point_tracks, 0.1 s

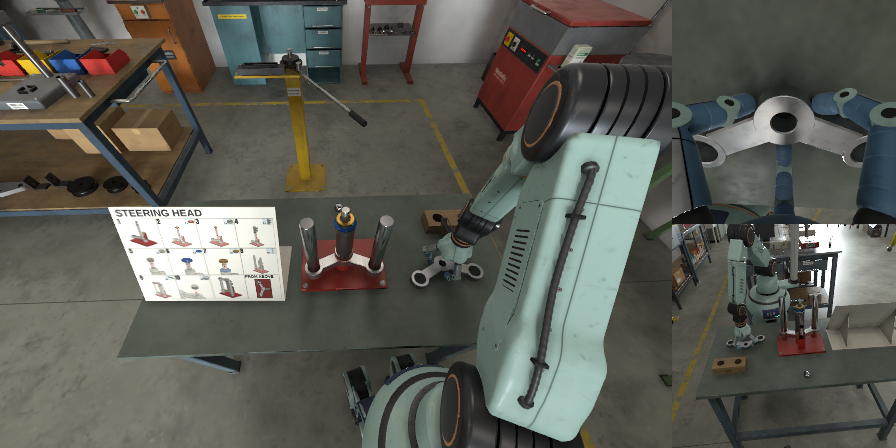R 346 133 791, 0 60 80, 93 30 -22, 58, tips 0 -37 139, 32 18 139, -31 18 138. Base. Camera 734, 0 -59 -81
0: (455.9, 244.2, 0.695)
1: (429.1, 259.6, 0.800)
2: (453.4, 267.7, 0.782)
3: (0.000, -0.037, 0.139)
4: (0.032, 0.018, 0.139)
5: (-0.031, 0.018, 0.138)
base: (0.000, 0.000, 0.000)

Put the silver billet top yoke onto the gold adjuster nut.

0: (455.5, 244.9, 0.697)
1: (429.8, 260.4, 0.801)
2: (452.0, 267.8, 0.785)
3: (0.000, -0.035, 0.136)
4: (0.028, 0.016, 0.133)
5: (-0.027, 0.016, 0.132)
